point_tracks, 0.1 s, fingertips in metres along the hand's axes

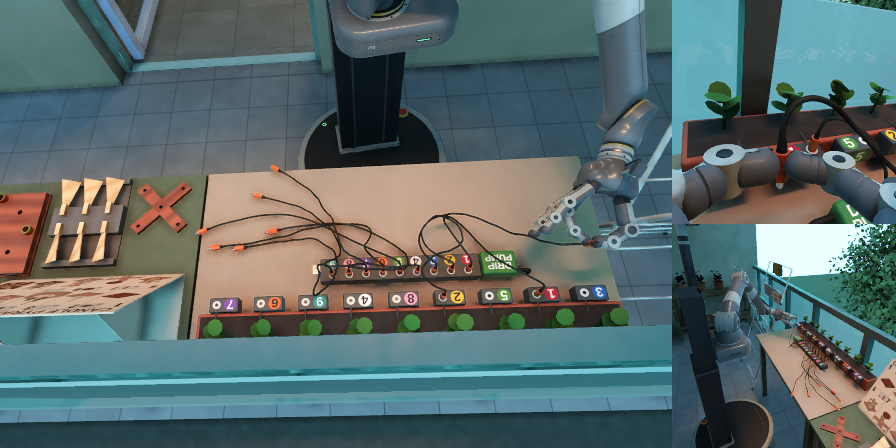R 504 38 868, -34 93 -10, -94 -33 10, 3, tips 0 -16 158, 30 96 176, 0 11 160, -30 95 176. Base. Camera 1009, -7 -41 -91
0: (604.7, 186.5, 0.881)
1: (593.7, 244.2, 0.867)
2: (582.2, 240.3, 0.870)
3 thumb: (0.000, -0.016, 0.158)
4 index: (0.030, 0.096, 0.176)
5 middle: (0.000, 0.011, 0.160)
6 ring: (-0.030, 0.095, 0.176)
base: (0.000, 0.000, 0.000)

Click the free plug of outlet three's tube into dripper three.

0: (608.6, 209.0, 0.889)
1: (597.1, 265.5, 0.868)
2: (586.8, 261.8, 0.872)
3 thumb: (0.000, 0.001, 0.147)
4 index: (0.030, 0.095, 0.176)
5 middle: (0.000, -0.016, 0.140)
